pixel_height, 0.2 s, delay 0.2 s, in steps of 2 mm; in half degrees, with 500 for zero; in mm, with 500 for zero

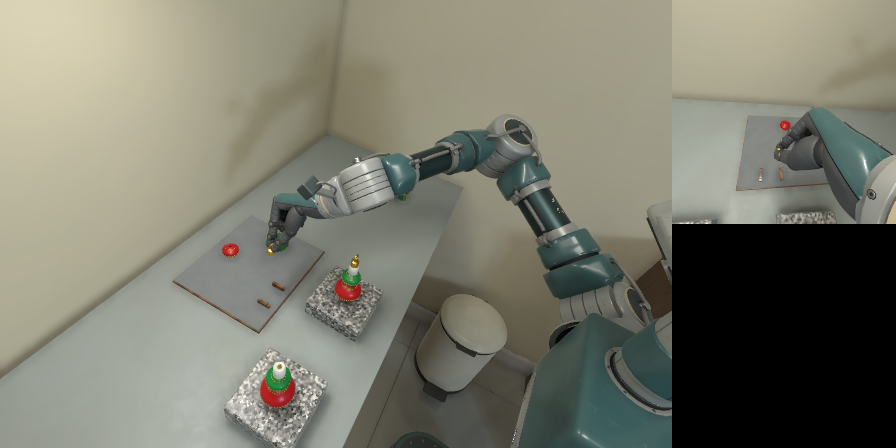R -51 483 466, -35 90 -28, -64 -1 77, 0, tips 15 39 125, 17 51 125, 7 43 68, -10 41 60, -22 40 55. Camera 1429, 9 67 74, 99 -14 0

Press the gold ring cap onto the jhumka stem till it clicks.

R280274486500485500500t503509498i500498499m500500500r500500500l500500500
